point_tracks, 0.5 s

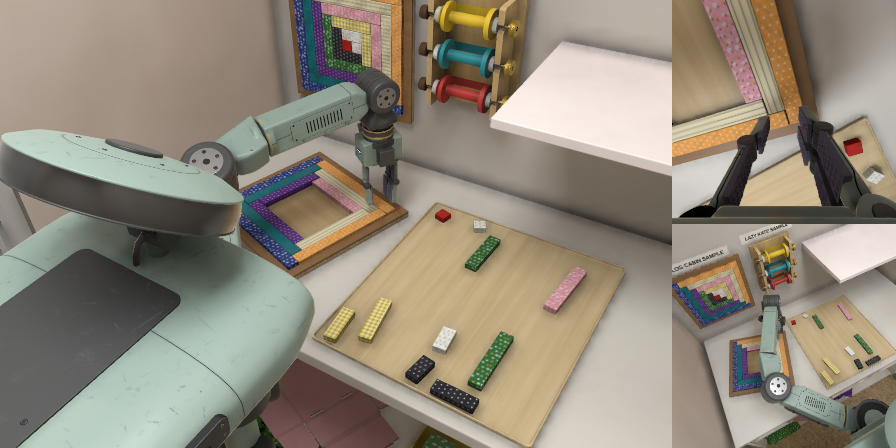R 93 -66 1454, 6 77 63, 94 -26 24, 35. Base. Camera 939, -6 -77 -63
0: (377.3, 145.0, 1.378)
1: (366.5, 195.5, 1.448)
2: (390.0, 189.0, 1.461)
base: (0.000, 0.000, 0.000)

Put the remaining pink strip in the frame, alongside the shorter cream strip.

0: (444.1, 171.1, 1.305)
1: (428.1, 219.8, 1.383)
2: (455.2, 219.1, 1.379)
